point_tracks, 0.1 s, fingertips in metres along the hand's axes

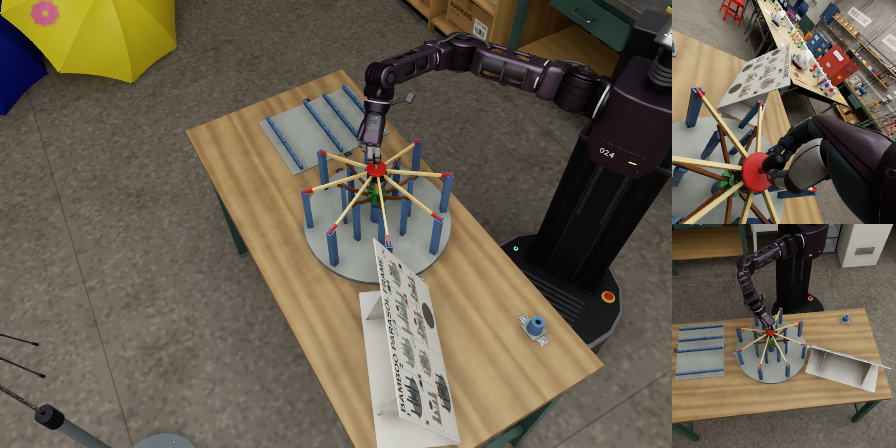R 104 -179 1400, 5 58 81, -28 79 -55, 17, tips 13 22 104, 20 52 105, 6 52 105, -8 36 47, -18 35 43. Base. Camera 1310, -6 -58 -81
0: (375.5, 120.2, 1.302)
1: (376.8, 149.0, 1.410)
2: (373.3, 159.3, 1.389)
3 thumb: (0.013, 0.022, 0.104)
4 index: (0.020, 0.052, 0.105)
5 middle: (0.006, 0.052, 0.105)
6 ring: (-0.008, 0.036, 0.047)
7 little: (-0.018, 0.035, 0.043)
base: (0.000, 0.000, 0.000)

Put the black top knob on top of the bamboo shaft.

0: (375.3, 122.4, 1.308)
1: (375.9, 153.0, 1.411)
2: (373.8, 159.1, 1.399)
3 thumb: (0.015, 0.031, 0.102)
4 index: (0.019, 0.046, 0.103)
5 middle: (0.006, 0.049, 0.104)
